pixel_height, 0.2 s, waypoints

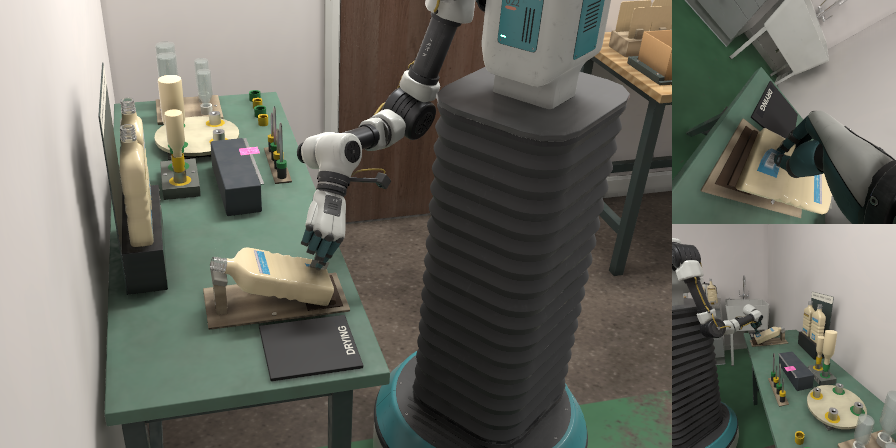R -22 899 1291, -33 94 -8, 11 -4 -99, 0, tips 15 39 125, 17 51 126, 6 44 68, -10 41 60, -22 40 55. Base. Camera 987, 1 53 85, 100 -1 0

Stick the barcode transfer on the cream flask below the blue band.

R318261088500500500500t501504499i501495498m500500500r500500500l500500500 B500500500
